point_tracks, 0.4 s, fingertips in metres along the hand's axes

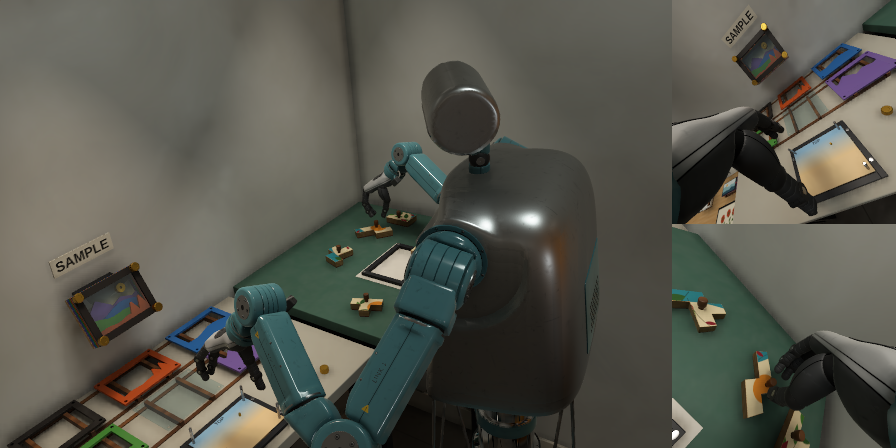R 128 -34 1981, 12 89 44, -86 -13 49, 21, tips 15 29 124, 23 65 125, 7 65 125. L -193 291 1228, 10 89 44, 90 11 -43, 96, tips 15 12 123, 21 -106 124, 4 -106 125. Base. Camera 1787, -11 -89 -44
0: (373.3, 175.4, 1.928)
1: (383.0, 212.6, 1.970)
2: (370.9, 210.9, 1.991)
3 thumb: (0.015, 0.029, 0.124)
4 index: (0.023, 0.065, 0.125)
5 middle: (0.007, 0.065, 0.125)
10: (221.3, 324.4, 1.175)
11: (258.7, 383.2, 1.203)
12: (208.0, 370.3, 1.253)
13 thumb: (0.015, 0.012, 0.123)
14 index: (0.021, -0.106, 0.124)
15 middle: (0.004, -0.106, 0.125)
base: (0.000, 0.000, 0.000)

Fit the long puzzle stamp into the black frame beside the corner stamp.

0: (371.7, 176.0, 1.939)
1: (381.0, 212.7, 1.983)
2: (368.7, 211.4, 2.000)
3 thumb: (0.016, 0.029, 0.124)
10: (221.3, 324.6, 1.175)
11: (258.7, 383.4, 1.203)
12: (208.0, 370.5, 1.253)
